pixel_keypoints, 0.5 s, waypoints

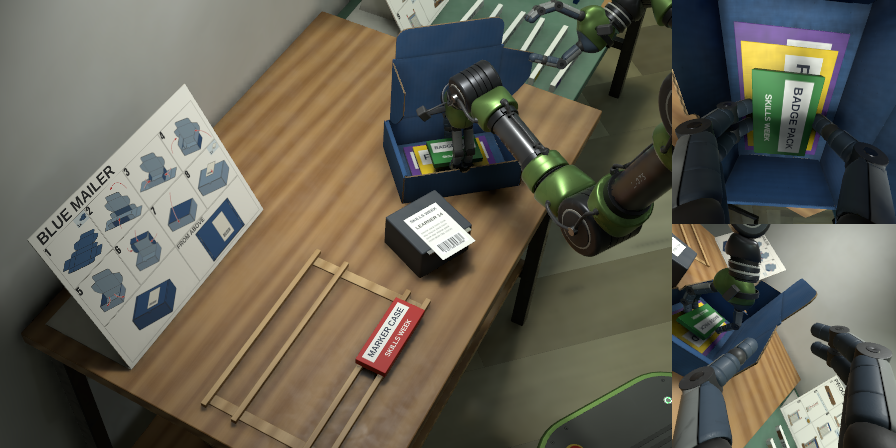R 385 -360 1881, -99 15 -2, -13 -94 -31, 59, tips 0 -39 145, 12 37 146, -12 38 146. L 236 -151 1948, 1 65 76, -19 -74 64, 60, tips 0 38 145, 12 -39 147, -12 -39 147. Base. Camera 1444, 0 -65 -76

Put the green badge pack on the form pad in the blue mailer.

R757208500698253501695188500t500500500i500500500m500500500 L622330507611378504620413509t500486498i500511499m500511499 B500500500
